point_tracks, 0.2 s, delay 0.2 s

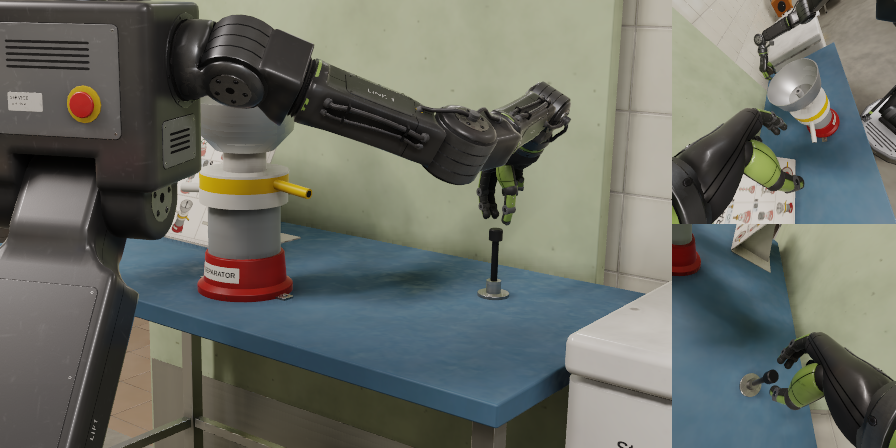R 281 -17 1789, -1 97 22, -37 -21 91, 36, tips 15 21 125, 24 72 125, 6 72 126, -10 41 66, -21 39 60. L -354 -298 1880, -2 98 21, -96 -7 26, 78, tips 15 -1 125, 24 -94 126, 6 -94 126, -10 -40 66, -21 -39 60. Base. Camera 524, 1 -98 -22
0: (500.1, 144.5, 1.762)
1: (505.4, 216.6, 1.764)
2: (489.0, 210.0, 1.815)
3: (0.015, 0.021, 0.125)
4: (0.024, 0.072, 0.125)
5: (0.006, 0.072, 0.126)
6: (-0.010, 0.041, 0.066)
7: (-0.021, 0.039, 0.060)
10: (138.7, -8.6, 1.855)
11: (115.9, 58.2, 1.893)
12: (165.2, 59.8, 1.867)
13: (0.015, -0.001, 0.125)
14: (0.024, -0.094, 0.126)
15: (0.006, -0.094, 0.126)
16: (-0.010, -0.040, 0.066)
17: (-0.021, -0.039, 0.060)
base: (0.000, 0.000, 0.000)

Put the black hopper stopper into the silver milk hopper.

0: (499.2, 144.3, 1.762)
1: (504.3, 216.3, 1.764)
2: (488.1, 209.8, 1.814)
6: (-0.010, 0.041, 0.065)
10: (138.8, -8.6, 1.855)
11: (115.9, 58.2, 1.893)
12: (165.2, 59.8, 1.867)
13: (0.014, 0.000, 0.125)
14: (0.024, -0.093, 0.126)
16: (-0.010, -0.041, 0.065)
17: (-0.021, -0.039, 0.059)
